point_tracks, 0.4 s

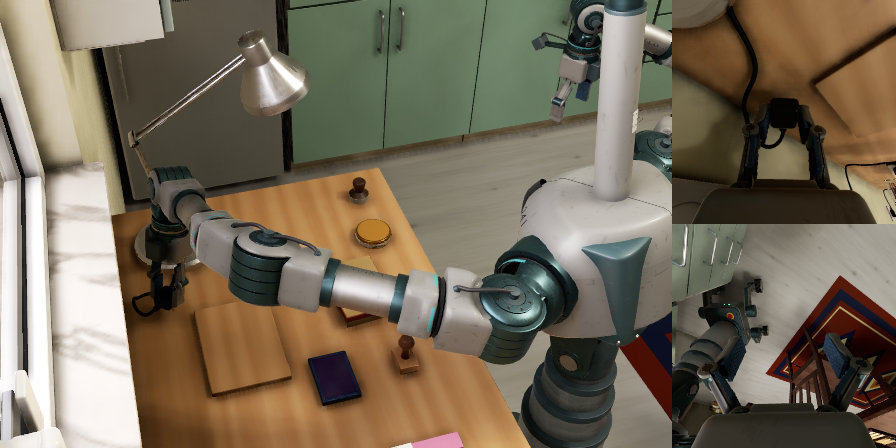R 478 -235 1690, -1 75 66, 66 -49 57, 96. L -309 127 1508, -13 88 46, 89 31 -34, 35. Base. Camera 1148, 0 -75 -66
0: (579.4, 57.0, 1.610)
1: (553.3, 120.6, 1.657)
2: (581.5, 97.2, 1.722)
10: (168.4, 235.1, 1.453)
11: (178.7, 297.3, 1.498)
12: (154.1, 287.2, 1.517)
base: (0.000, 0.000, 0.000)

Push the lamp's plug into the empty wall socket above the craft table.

0: (579.5, 57.0, 1.611)
1: (553.4, 120.7, 1.657)
2: (581.6, 97.3, 1.723)
10: (180.8, 220.4, 1.444)
11: (171.0, 280.9, 1.487)
12: (166.2, 275.1, 1.500)
